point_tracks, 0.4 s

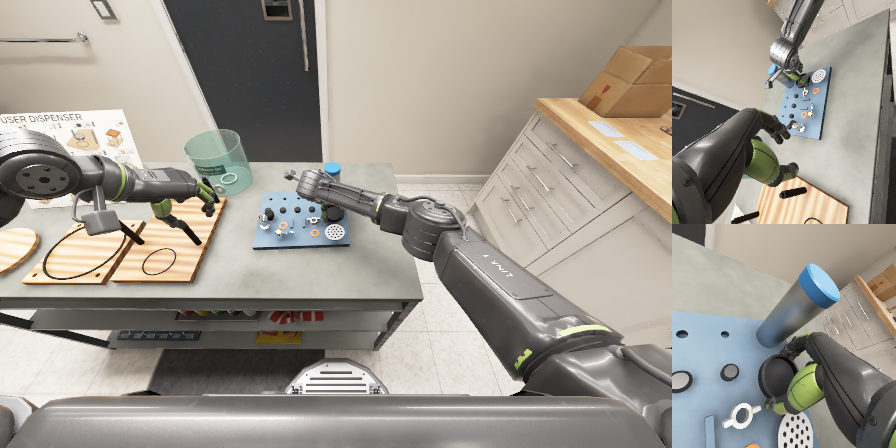R -8 -44 760, 0 62 79, 61 -62 49, 69, tips 15 3 125, 24 87 126, 6 87 125, -10 40 62, -21 39 56. L -299 -16 473, -13 52 84, -71 55 -45, 38, tips 15 -20 124, 23 -73 125, 6 -73 125, -10 -41 66, -21 -39 60. Base. Head 0 52. Camera 602, 0 -62 -78
0: (332.5, 183.1, 0.666)
1: (324.3, 218.0, 0.738)
2: (340.5, 202.4, 0.782)
3: (0.015, 0.003, 0.125)
4: (0.024, 0.087, 0.126)
5: (0.006, 0.087, 0.125)
6: (-0.010, 0.040, 0.062)
7: (-0.021, 0.039, 0.056)
10: (163.7, 175.6, 0.372)
11: (178.9, 223.2, 0.460)
12: (206.3, 208.4, 0.486)
13: (0.015, -0.020, 0.124)
14: (0.023, -0.073, 0.125)
15: (0.006, -0.073, 0.125)
16: (-0.010, -0.041, 0.066)
17: (-0.021, -0.039, 0.060)
base: (0.000, 0.000, 0.000)
head: (0.001, 0.899)

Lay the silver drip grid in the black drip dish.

0: (335.0, 176.7, 0.641)
1: (328.2, 212.3, 0.716)
2: (341.4, 198.8, 0.753)
3: (0.015, 0.011, 0.126)
4: (0.023, 0.084, 0.126)
5: (0.006, 0.083, 0.125)
6: (-0.010, 0.041, 0.058)
7: (-0.021, 0.040, 0.053)
10: (194.9, 178.8, 0.398)
11: (204.1, 224.0, 0.485)
12: (228.8, 209.8, 0.512)
15: (0.006, -0.074, 0.125)
16: (-0.010, -0.041, 0.065)
head: (0.000, 0.898)
